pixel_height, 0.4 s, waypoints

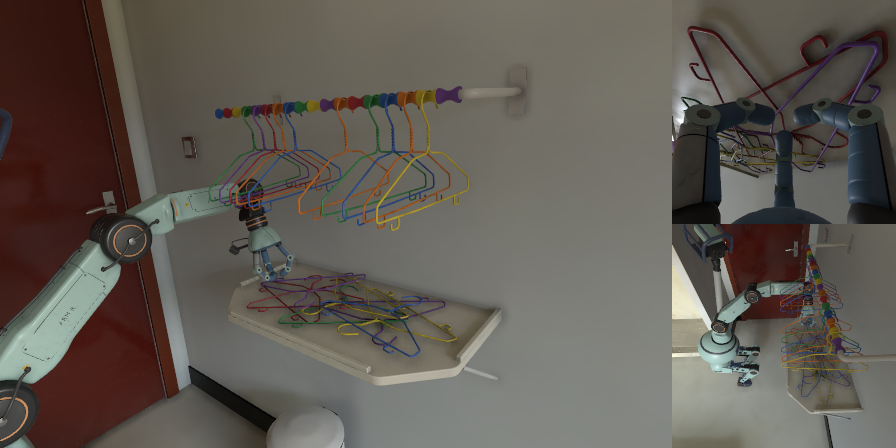R -196 445 1068, 27 94 -21, 56 3 83, 21, tips 0 -18 133, 16 10 133, -17 10 133. Base. Camera 490, -2 27 96, 100 7 0

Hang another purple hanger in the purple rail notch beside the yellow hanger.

R285289012511507525501i500500500m499500500 B500500500
